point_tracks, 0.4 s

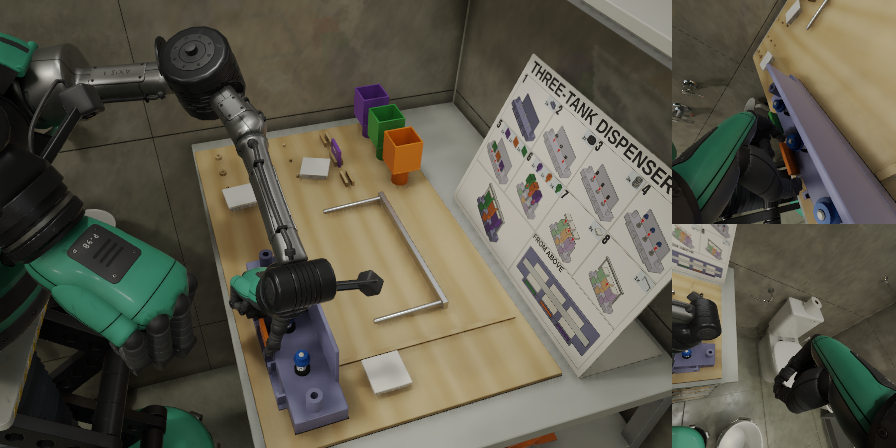R -144 101 491, -1 73 68, 95 22 -22, 0, tips 15 37 123, 18 49 125, 7 44 68, -10 41 61, -22 40 55. L -102 149 837, -23 77 60, 31 64 -70, 37, tips 14 -11 124, 15 -82 126, 6 -43 72, -10 -40 62, -22 -40 56. Base. Camera 729, 0 -73 -68
0: (131.7, 242.2, 0.409)
1: (154.0, 339.7, 0.493)
2: (175.1, 345.9, 0.489)
3: (0.015, 0.037, 0.123)
4: (0.018, 0.049, 0.125)
5: (0.007, 0.044, 0.068)
6: (-0.010, 0.041, 0.061)
7: (-0.022, 0.040, 0.055)
10: (278.0, 266.4, 0.765)
11: (268.6, 342.4, 0.817)
12: (259.6, 311.8, 0.857)
13: (0.014, -0.011, 0.124)
14: (0.015, -0.082, 0.126)
15: (0.006, -0.043, 0.072)
16: (-0.010, -0.040, 0.062)
17: (-0.022, -0.040, 0.056)
base: (0.000, 0.000, 0.000)

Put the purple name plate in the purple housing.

0: (131.5, 242.2, 0.409)
1: (153.8, 339.7, 0.493)
2: (174.8, 345.9, 0.489)
3: (0.015, 0.039, 0.122)
4: (0.018, 0.051, 0.125)
5: (0.007, 0.044, 0.069)
7: (-0.021, 0.040, 0.055)
10: (277.2, 238.0, 0.739)
11: (267.5, 318.3, 0.791)
12: (258.3, 288.0, 0.831)
15: (0.006, -0.043, 0.074)
16: (-0.010, -0.040, 0.065)
17: (-0.021, -0.039, 0.059)
